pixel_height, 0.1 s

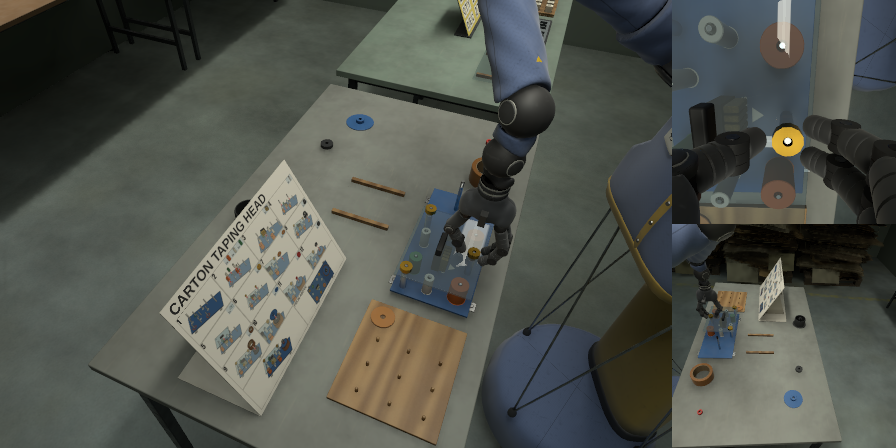R 312 802 683, 1 100 0, 90 0 -43, 30, tips 0 -27 176, 15 25 178, -15 26 178. Base. Camera 903, 0 73 69, 100 0 0

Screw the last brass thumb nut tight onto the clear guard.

R473249101500452500501i500499500m500500500 B500500500
